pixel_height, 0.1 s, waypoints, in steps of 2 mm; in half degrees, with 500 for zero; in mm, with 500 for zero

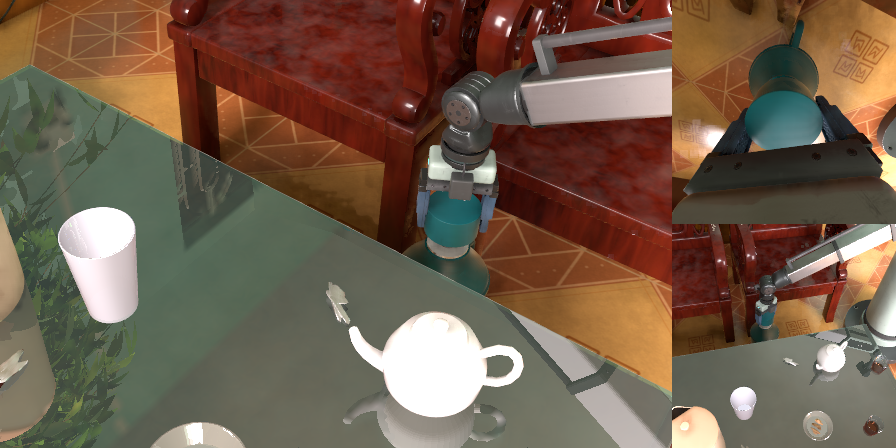R 206 887 955, 0 100 0, 100 0 -9, 84. Camera 1225, 2 69 73, 100 -3 0

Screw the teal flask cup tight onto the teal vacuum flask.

R450225161500500500491
